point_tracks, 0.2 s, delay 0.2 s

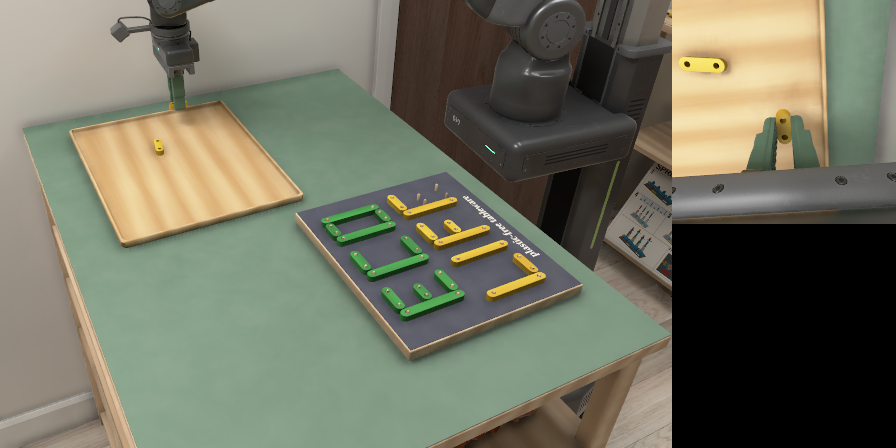R -297 -231 1314, -4 80 59, -44 -55 71, 13. Base. Camera 654, 3 -81 -59
0: (170.2, 38.5, 1.243)
1: (179.3, 103.6, 1.302)
2: (174.4, 96.2, 1.326)
base: (0.000, 0.000, 0.000)

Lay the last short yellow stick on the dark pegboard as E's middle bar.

0: (215.7, 43.5, 1.192)
1: (219.9, 109.7, 1.255)
2: (219.8, 104.6, 1.271)
